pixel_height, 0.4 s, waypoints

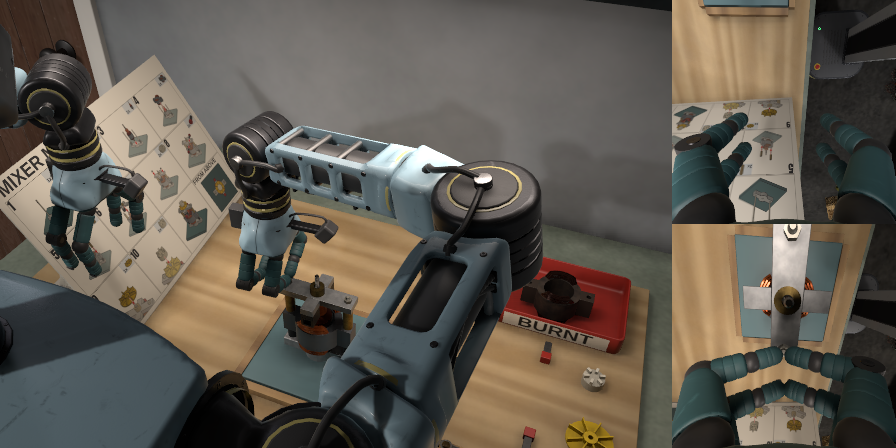R -92 635 644, 1 100 0, -32 0 -95, 1, tips 19 -9 109, 19 8 108, -19 7 108, -19 -6 108. L -315 565 654, 1 100 0, -39 1 -92, 74, tips 18 45 131, 19 -45 131, -19 -45 131, -19 45 131. Base. Camera 780, -1 64 77, 100 1 0

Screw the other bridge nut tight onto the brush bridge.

R285276144501615500499t500502499i500498499m500498498r500502499 L105240215500500500501t500500500i500500500m500500500 B500500500
